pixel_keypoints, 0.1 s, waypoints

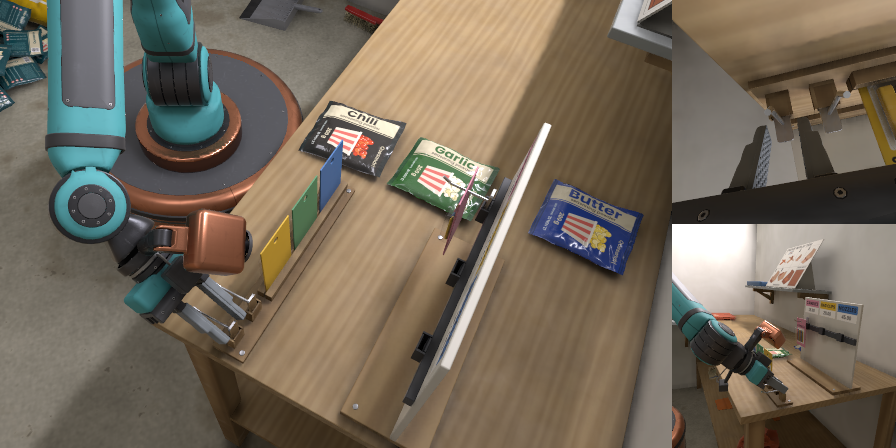R -143 131 713, 66 67 34, 47 -72 51, 28. Camera 730, 7 -55 -83

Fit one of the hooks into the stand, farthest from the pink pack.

R321559500387656510395638490
